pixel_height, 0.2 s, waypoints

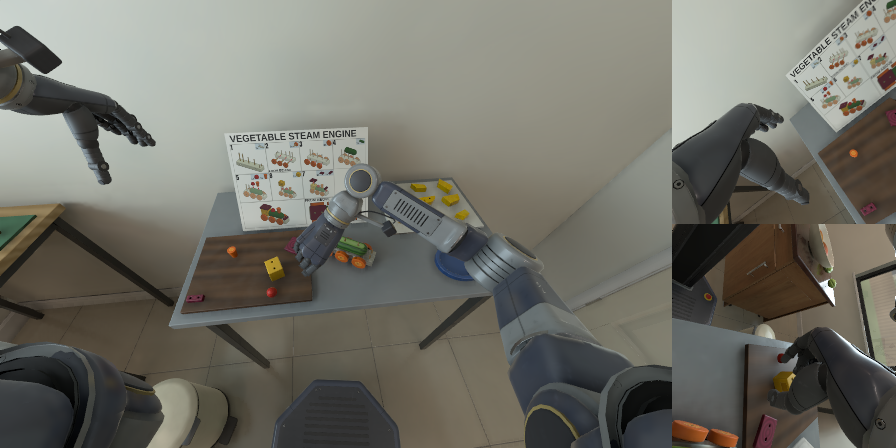R -58 477 294, -34 92 20, -49 1 -87, 27, tips 15 17 124, 16 76 126, 7 43 74, -10 41 65, -22 39 59. L -371 220 352, 0 100 0, -3 0 -100, 96, tips 15 12 123, 21 -106 124, 4 -106 125, -13 -107 122, -28 -104 102. Base. Camera 579, 0 75 66, 100 0 0

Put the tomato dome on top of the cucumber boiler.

R294274091502504505500t500500500i500500500m500500499r500499500l500500501 L126156358
